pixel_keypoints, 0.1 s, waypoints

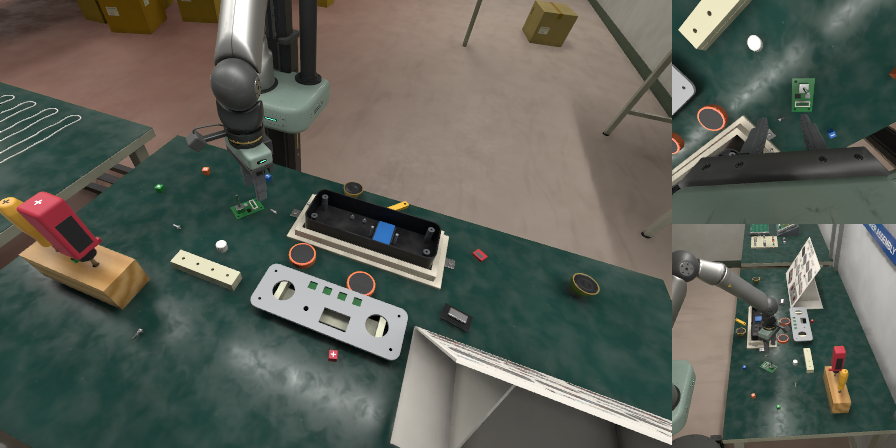R -175 -79 667, -6 65 76, -61 -63 49, 46. Base. Camera 550, 6 -65 -76

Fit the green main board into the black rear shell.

R398371509415456505402427511
